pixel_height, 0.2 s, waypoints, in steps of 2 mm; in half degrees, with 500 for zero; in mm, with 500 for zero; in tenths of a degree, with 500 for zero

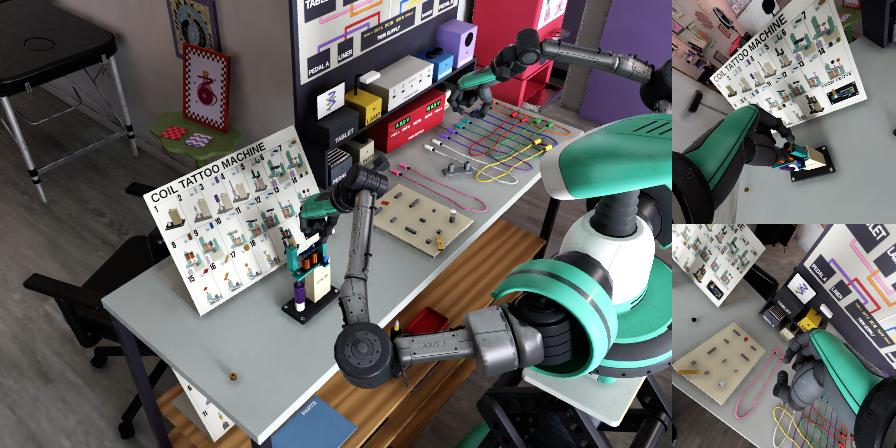R 318 751 1290, 0 100 0, -86 0 50, 5, tips 18 33 106, 18 62 108, 7 43 74, -10 40 66, -21 39 60. L -32 865 989, -3 100 2, 85 4 -52, 0, tips 5 -37 125, 25 -55 126, 7 -44 75, -10 -41 67, -21 -40 60. Base. Camera 1950, 0 65 76, 100 0 0

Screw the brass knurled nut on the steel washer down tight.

R466115599t500500500i500499501m500501499r500501499l500500498 L321233543t497502500i502496500m500500499r500500500l499500499 B500500500
